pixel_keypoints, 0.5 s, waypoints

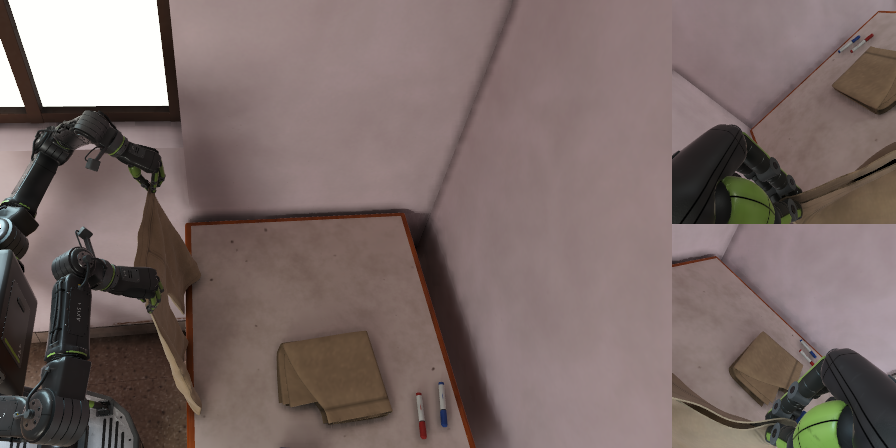R -436 169 1365, -4 61 79, 95 -22 22, 0, tips 16 39 125, 22 51 126, 8 51 126, -12 47 122, -28 49 110. L -490 -99 1569, -3 63 78, -100 0 -3, 0, tips 15 -39 125, 22 -51 126, 5 -49 126, -13 -47 122, -28 -49 109. Base. Camera 1673, 13 -63 -77

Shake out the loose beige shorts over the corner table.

R301600551312638549319635549t505540478i497477488m496486493l500500500 L307432546316476544323475543t505460478i497525488m500511494r500499500l500499500 B499500500
